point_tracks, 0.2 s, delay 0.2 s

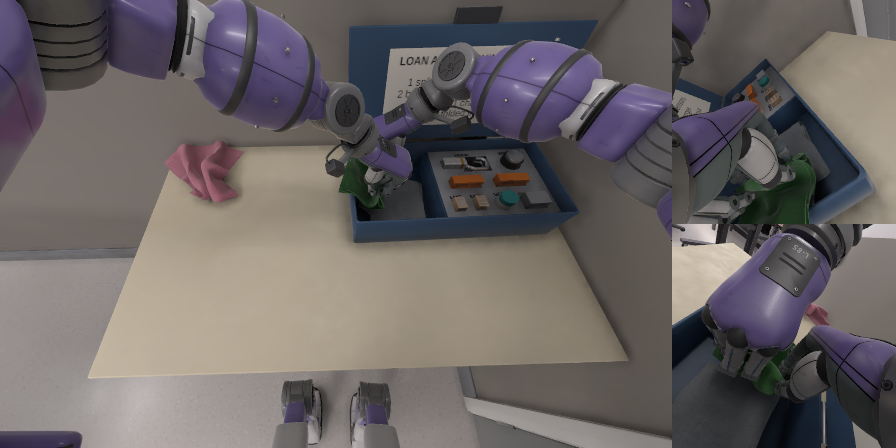R 97 -134 573, 0 50 87, -100 0 0, 2, tips 16 39 125, 21 57 125, 4 55 126, -13 50 122. L 101 -66 533, 0 45 89, -100 0 0, 4, tips 12 -28 125, 18 -47 124, 4 -47 126, -12 -47 122. Base. Head 0 60. Camera 1284, 0 -50 -87
0: (387.6, 118.2, 0.469)
1: (382.7, 163.8, 0.573)
2: (373.0, 163.8, 0.573)
3: (0.016, 0.039, 0.125)
4: (0.021, 0.057, 0.125)
5: (0.004, 0.055, 0.126)
6: (-0.013, 0.050, 0.122)
10: (394.9, 151.5, 0.426)
11: (377.2, 191.5, 0.533)
12: (388.4, 191.5, 0.533)
13: (0.012, -0.028, 0.125)
14: (0.018, -0.047, 0.124)
15: (0.004, -0.047, 0.126)
16: (-0.012, -0.047, 0.122)
base: (0.000, 0.000, 0.000)
head: (-0.001, 1.049)

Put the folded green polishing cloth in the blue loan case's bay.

0: (394.6, 128.7, 0.489)
1: (388.3, 170.9, 0.593)
2: (379.8, 170.9, 0.593)
3: (0.017, 0.059, 0.117)
4: (0.021, 0.049, 0.122)
5: (0.004, 0.048, 0.123)
10: (402.3, 161.4, 0.446)
11: (384.5, 198.0, 0.553)
12: (393.9, 198.0, 0.553)
13: (0.016, -0.048, 0.119)
14: (0.020, -0.037, 0.121)
15: (0.005, -0.042, 0.123)
16: (-0.012, -0.048, 0.122)
